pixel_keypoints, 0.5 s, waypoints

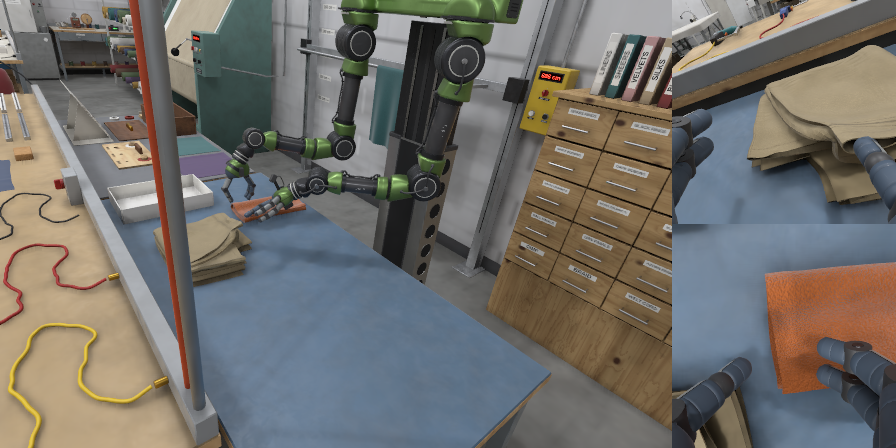R -374 -105 1512, -6 87 49, 81 -25 53, 50, tips 0 -34 145, 12 33 146, -12 33 146. L -263 -30 1263, -76 52 -39, -49 -6 87, 109, tips 0 64 146, 12 -62 147, -12 -62 147. Base. Camera 737, 8 -88 -47

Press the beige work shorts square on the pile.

R401415500394461498412455502t500499500i500500500m500500500 L436461481399488484412491476t500500500i500500500m500500500 B500500500
